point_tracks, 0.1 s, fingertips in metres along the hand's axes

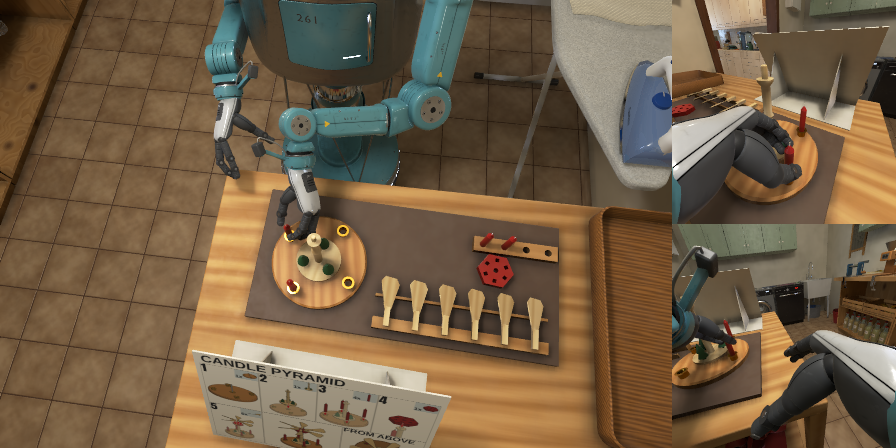R -193 -156 1065, 58 68 44, -64 72 -28, 96, tips 15 -12 123, 21 106 124, 4 106 125. L -104 8 998, -45 69 57, -67 -68 29, 27, tips 15 -26 124, 24 -67 125, 6 -68 125. Base. Camera 1034, -3 -33 -94
0: (215.5, 114.7, 1.013)
1: (268.5, 138.8, 1.082)
2: (234.0, 172.8, 1.049)
3 thumb: (0.015, -0.012, 0.123)
4 index: (0.021, 0.106, 0.124)
5 middle: (0.004, 0.106, 0.125)
10: (310.2, 186.1, 0.929)
11: (280.3, 219.5, 1.005)
12: (294.2, 234.2, 0.991)
13 thumb: (0.015, -0.026, 0.124)
14 index: (0.024, -0.067, 0.125)
15 middle: (0.006, -0.068, 0.125)
base: (0.000, 0.000, 0.000)

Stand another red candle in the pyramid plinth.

0: (215.5, 114.7, 1.013)
1: (268.5, 138.8, 1.082)
2: (234.0, 172.8, 1.050)
10: (311.7, 183.5, 0.926)
11: (281.4, 217.1, 1.001)
12: (295.6, 232.0, 0.987)
13 thumb: (0.016, -0.025, 0.124)
